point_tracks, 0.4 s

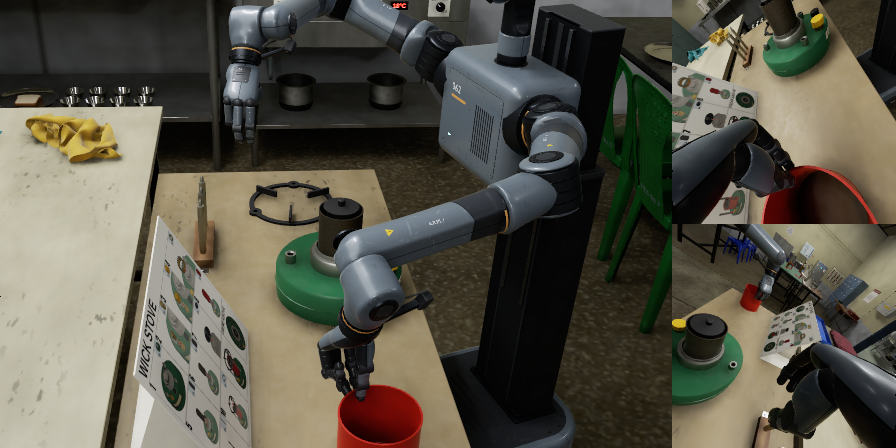R -178 -188 1651, -2 86 51, -13 50 -86, 33, tips 17 22 123, 26 72 125, 6 72 125, -13 40 67. L 32 256 1253, 12 96 26, 54 16 -83, 1, tips 16 -38 125, 24 -55 126, 6 -55 125, -13 -40 67. Camera 976, 4 -86 -51
0: (245.9, 75.6, 1.590)
1: (250.9, 126.3, 1.674)
2: (245.3, 136.7, 1.628)
3: (0.017, 0.022, 0.123)
4: (0.026, 0.072, 0.125)
5: (0.006, 0.072, 0.125)
6: (-0.013, 0.040, 0.067)
10: (346.9, 316.0, 1.221)
11: (359.3, 389.6, 1.244)
12: (351.9, 385.3, 1.261)
13: (0.016, -0.038, 0.125)
14: (0.024, -0.055, 0.126)
15: (0.006, -0.055, 0.125)
16: (-0.013, -0.040, 0.067)

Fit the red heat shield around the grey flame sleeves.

0: (234.4, 69.0, 1.597)
1: (239.8, 119.5, 1.681)
2: (233.8, 129.9, 1.636)
4: (0.025, 0.072, 0.125)
10: (346.9, 316.5, 1.221)
11: (359.1, 390.0, 1.245)
12: (352.0, 385.8, 1.261)
13: (0.021, -0.069, 0.110)
14: (0.023, -0.039, 0.118)
15: (0.006, -0.042, 0.118)
16: (-0.013, -0.040, 0.064)
